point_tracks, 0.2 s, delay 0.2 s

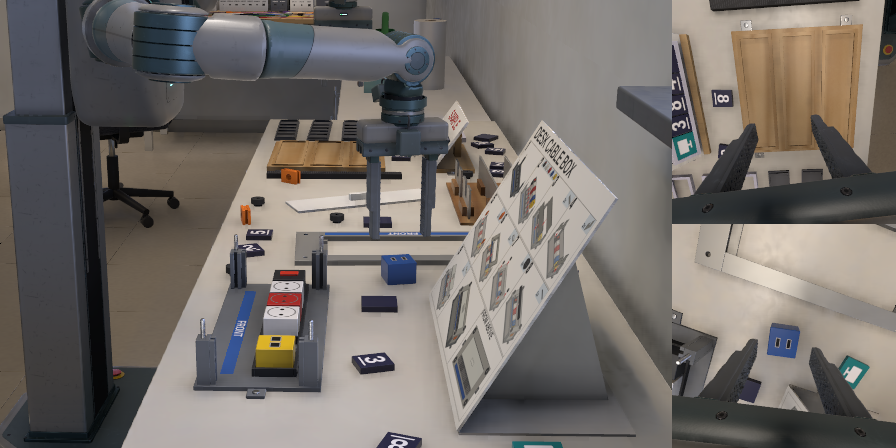R 97 7 1583, -1 96 28, 98 -5 19, 68. L 15 -325 2375, -1 96 28, -100 2 -7, 70. Base. Camera 533, 0 -96 -28
0: (400.9, 150.0, 1.549)
1: (370.8, 229.0, 1.575)
2: (427.0, 226.1, 1.592)
10: (341.8, 26.6, 2.341)
11: (321.6, 80.2, 2.372)
12: (361.1, 79.9, 2.378)
base: (0.000, 0.000, 0.000)

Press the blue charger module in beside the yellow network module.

0: (399.6, 183.2, 1.562)
1: (369.6, 261.0, 1.587)
2: (425.4, 257.8, 1.604)
10: (341.8, 26.7, 2.341)
11: (321.7, 80.2, 2.372)
12: (361.1, 80.0, 2.378)
